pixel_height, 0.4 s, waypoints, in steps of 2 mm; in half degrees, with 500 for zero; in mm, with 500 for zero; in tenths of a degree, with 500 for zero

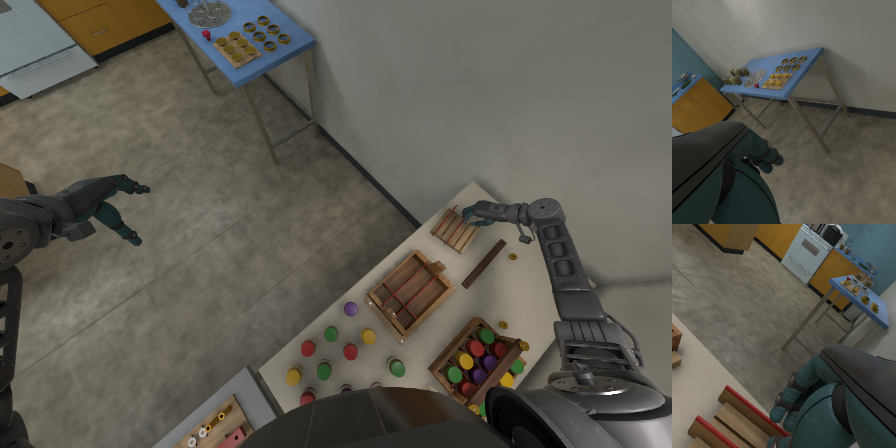R 501 783 291, -2 100 1, -81 -2 58, 12, tips 15 34 124, 24 60 125, 7 61 125, -10 40 66. L -410 432 178, 0 100 0, 18 0 -98, 96, tips 15 12 123, 21 -106 124, 4 -106 125, -13 -107 122. Base. Camera 1722, 0 94 34, 100 0 0

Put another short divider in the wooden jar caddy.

R461224438500510499501t500500500i500500500m500499500r500501499 L138213645 B500500500
